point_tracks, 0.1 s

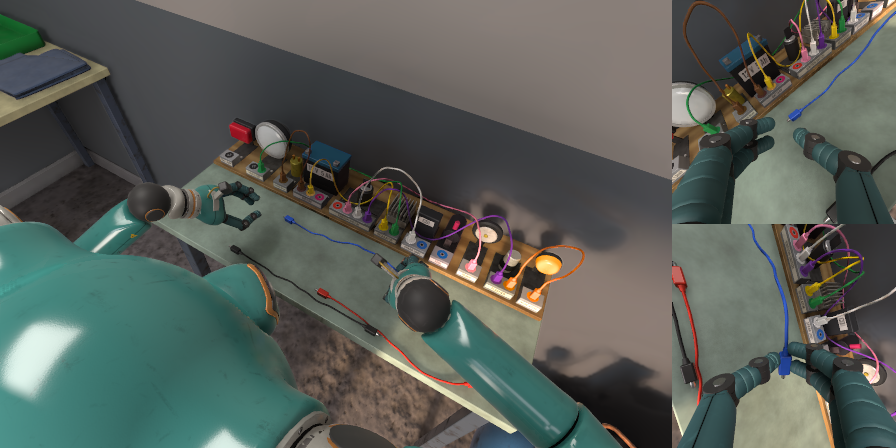R 133 108 722, 5 -2 100, 62 -79 -5, 7, tips 0 -12 144, 12 12 146, -12 13 147. L -196 -41 836, 63 0 77, 31 92 -25, 19, tips 0 19 146, 12 -18 147, -12 -18 147. Base. Camera 729, 5 -63 -77
0: (409.4, 287.7, 0.602)
1: (396.1, 281.1, 0.723)
2: (404.4, 270.7, 0.722)
3: (0.000, -0.012, 0.144)
4: (0.012, 0.012, 0.146)
5: (-0.012, 0.013, 0.147)
10: (205.2, 203.7, 0.744)
11: (254.0, 213.4, 0.831)
12: (249.8, 198.3, 0.841)
13: (0.000, 0.019, 0.146)
14: (0.012, -0.018, 0.147)
15: (-0.012, -0.018, 0.147)
base: (0.000, 0.000, 0.000)

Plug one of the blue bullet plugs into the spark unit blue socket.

0: (411.1, 297.9, 0.598)
1: (398.2, 283.2, 0.718)
2: (405.2, 276.2, 0.716)
3: (0.000, -0.003, 0.141)
4: (0.012, 0.007, 0.144)
5: (-0.012, 0.004, 0.144)
10: (204.6, 200.5, 0.735)
11: (250.5, 215.3, 0.828)
12: (247.8, 199.5, 0.838)
